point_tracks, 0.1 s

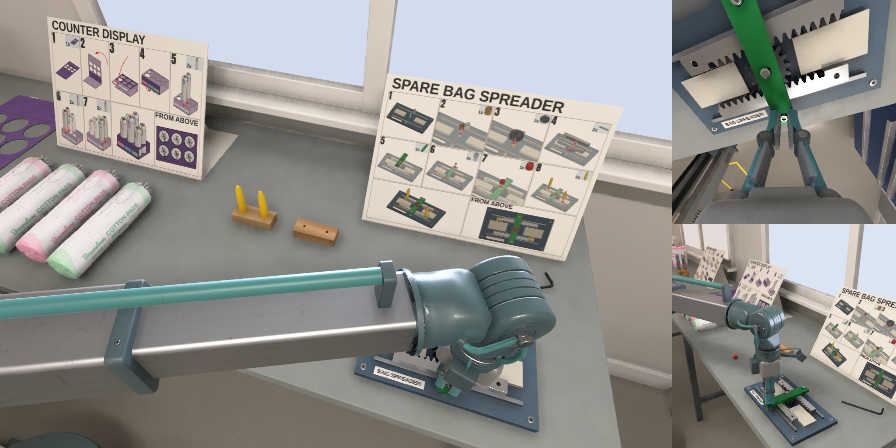R 168 229 550, -2 66 75, 83 42 -36, 8. Base. Camera 617, 2 -66 -75
0: (473.8, 345.2, 0.460)
1: (440.8, 374.3, 0.555)
2: (458.8, 385.2, 0.545)
base: (0.000, 0.000, 0.000)

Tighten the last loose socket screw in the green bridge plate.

0: (473.2, 344.7, 0.461)
1: (435.6, 370.9, 0.558)
2: (463.3, 387.7, 0.543)
